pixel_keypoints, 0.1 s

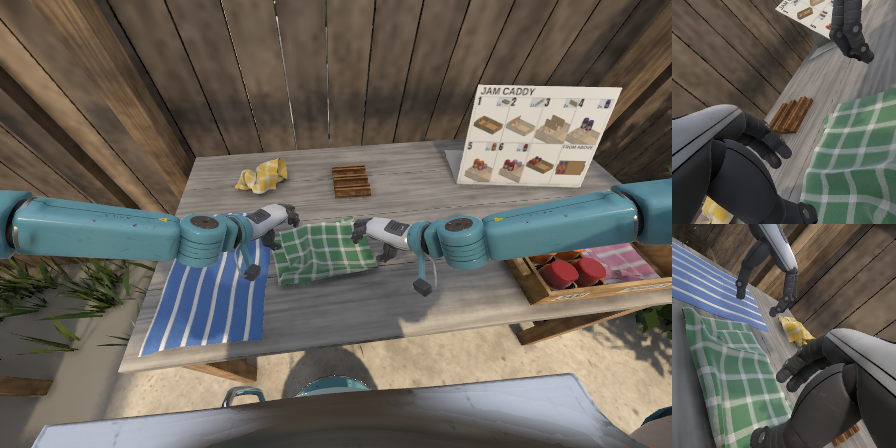R 78 56 571, -21 44 88, -74 -65 15, 52, tips 15 13 125, 21 81 125, 4 80 125. L -124 25 594, 14 39 91, -52 81 -27, 52, tips 15 -13 125, 21 -81 125, 4 -80 125. Base. Camera 1394, 0 -60 -80

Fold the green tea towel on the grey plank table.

R545500511539547508514522504t500500500i500501500m500500500 L435474523442527515463492517t500500500i500500500m500500500 B500500500
